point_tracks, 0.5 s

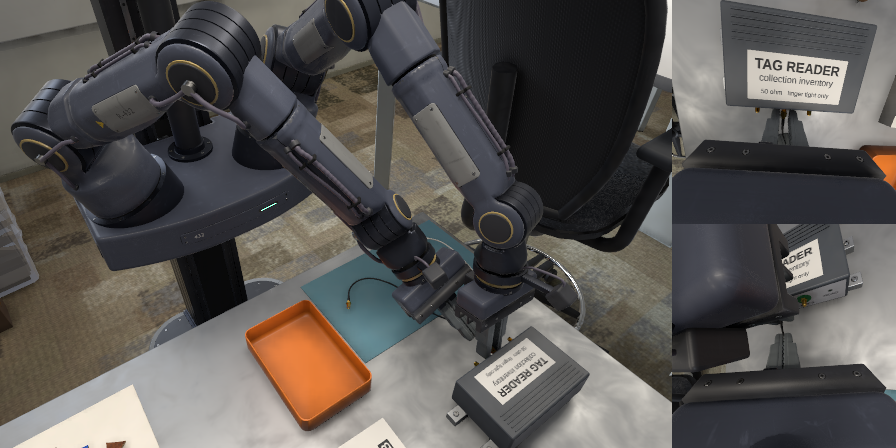R 202 162 748, 62 75 23, -75 65 -12, 1. L 226 179 721, 6 86 51, -82 34 -47, 12. Base. Camera 662, -2 -75 -66
0: (421.8, 271.6, 0.720)
1: (471.7, 324.0, 0.749)
2: (462.1, 333.2, 0.747)
10: (497.2, 279.7, 0.660)
11: (480.6, 349.2, 0.714)
12: (495.1, 339.5, 0.729)
base: (0.000, 0.000, 0.000)

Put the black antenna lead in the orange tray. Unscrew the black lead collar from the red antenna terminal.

0: (421.6, 271.5, 0.721)
1: (471.4, 324.1, 0.750)
2: (462.1, 332.9, 0.747)
10: (505.3, 275.5, 0.671)
11: (482.8, 346.6, 0.718)
12: (491.4, 341.8, 0.729)
